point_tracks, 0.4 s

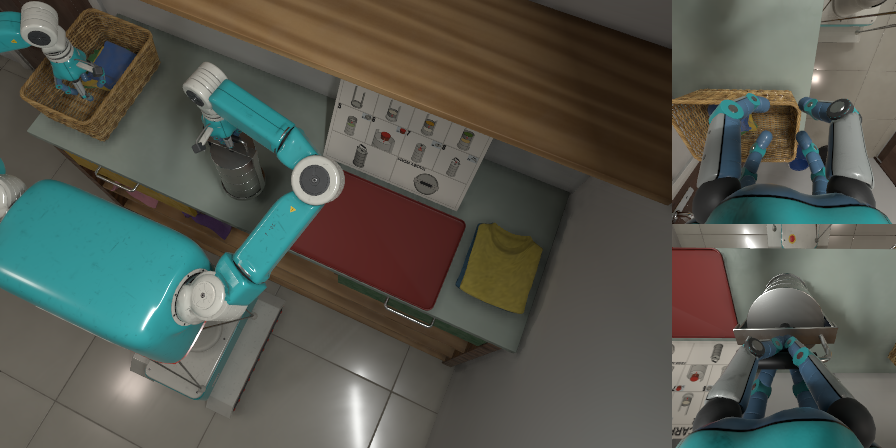R -253 -199 1187, 1 34 94, -35 -88 32, 0, tips 0 -5 123, 4 0 127, 0 5 127, -5 0 124. L -616 -339 1244, -1 35 94, 36 87 -32, 46, tips 0 30 123, 29 0 123, 0 -29 123, -30 0 123. Base. Camera 1330, 0 -34 -94
0: (216.3, 111.0, 1.075)
1: (229.0, 142.5, 1.184)
2: (226.7, 135.4, 1.191)
3: (0.000, -0.005, 0.123)
4: (0.004, 0.000, 0.127)
5: (0.000, 0.005, 0.127)
6: (-0.005, 0.000, 0.124)
10: (61.4, 53.9, 1.131)
11: (88.5, 96.6, 1.233)
12: (83.2, 75.7, 1.254)
13: (0.000, 0.030, 0.123)
14: (0.029, 0.000, 0.123)
15: (0.000, -0.029, 0.123)
16: (-0.030, 0.000, 0.123)
base: (0.000, 0.000, 0.000)

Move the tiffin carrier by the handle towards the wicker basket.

0: (195.9, 101.9, 1.080)
1: (210.4, 134.0, 1.190)
2: (208.1, 126.9, 1.196)
3: (0.001, 0.023, 0.100)
4: (-0.048, 0.000, 0.048)
5: (0.000, -0.047, 0.047)
6: (0.035, 0.002, 0.085)
10: (61.1, 54.0, 1.131)
11: (88.4, 96.9, 1.233)
12: (83.0, 75.7, 1.254)
14: (0.030, 0.000, 0.123)
15: (0.000, -0.030, 0.123)
